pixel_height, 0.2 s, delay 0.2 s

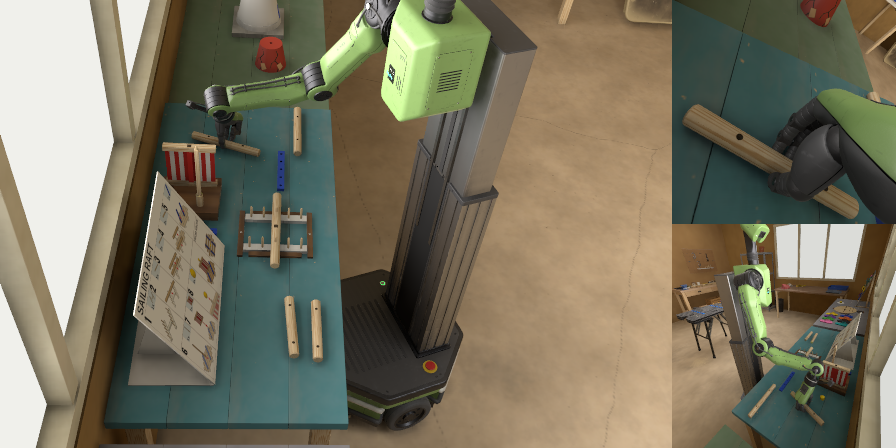R -208 1462 1711, -5 99 -13, 31 14 94, 20, tips 15 29 124, 24 63 126, 6 64 125, -10 40 60. Base. Camera 1482, 6 72 69, 100 -8 0

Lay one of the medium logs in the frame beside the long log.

R225137033501500500485t501513497i499493498m500494498r500501497 B500500500
